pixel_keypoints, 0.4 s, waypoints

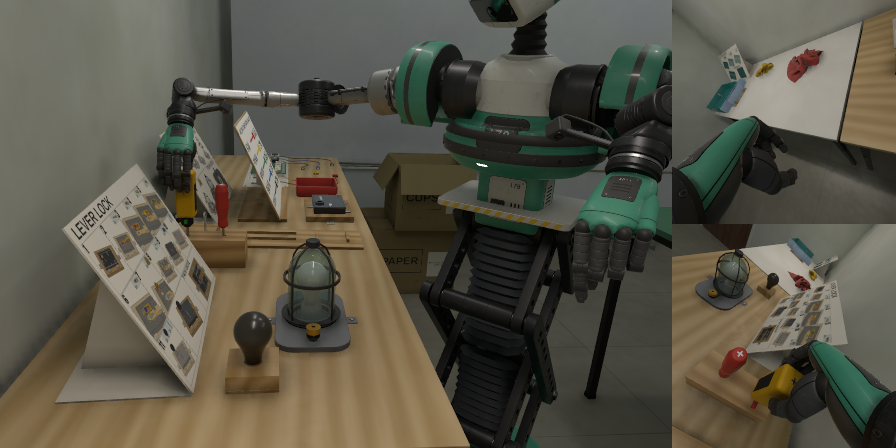R -347 -93 1195, -4 95 31, 11 31 -94, 40, tips 15 18 125, 21 72 126, 4 72 126, -12 71 121, -27 74 109. L 301 73 618, -3 95 31, 62 -22 75, 15, tips 15 -26 125, 15 -68 126, 6 -43 74, -10 -40 66, -21 -39 59. Base. Camera 488, 4 -95 -31

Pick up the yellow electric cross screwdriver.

R348355497351430491348436505t502531491i499484496m500493498r500496500l500494500 L767444499752581502744597496t501501500i500500500m500500500r500500500l500499499 B500500500
